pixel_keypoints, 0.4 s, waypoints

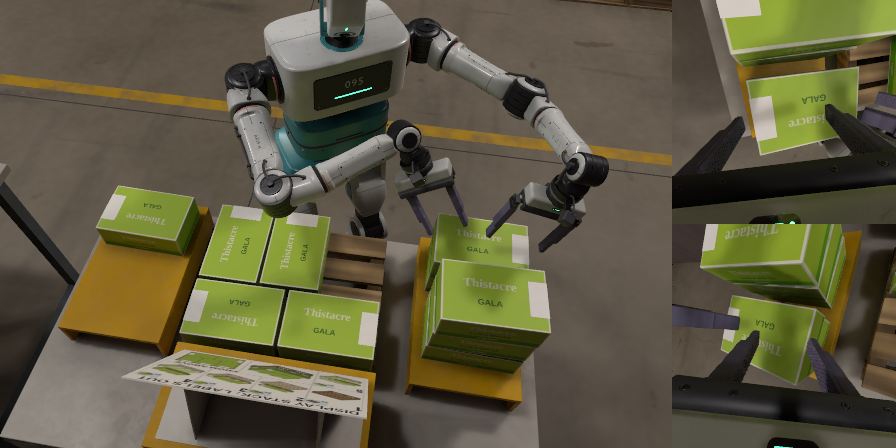R 265 1 1256, 46 74 50, -86 24 44, 76. L 428 35 1239, -26 55 79, -96 -26 -14, 126. Base. Camera 2068, 1 -57 -82

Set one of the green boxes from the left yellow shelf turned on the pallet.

R589458526 L700493527 B500500500
